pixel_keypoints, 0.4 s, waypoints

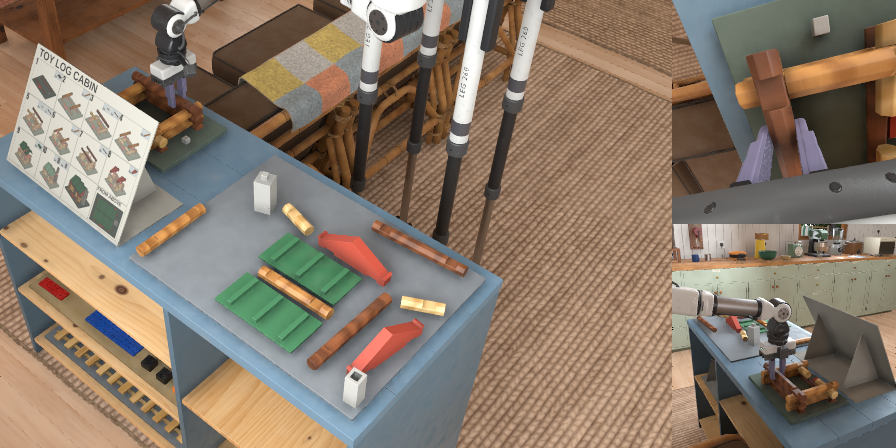R -403 -316 2139, -4 72 69, -63 52 -58, 25. Base. Camera 1360, 5 -71 -70

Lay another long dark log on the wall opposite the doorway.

R337254501350306502333321499 B500500500
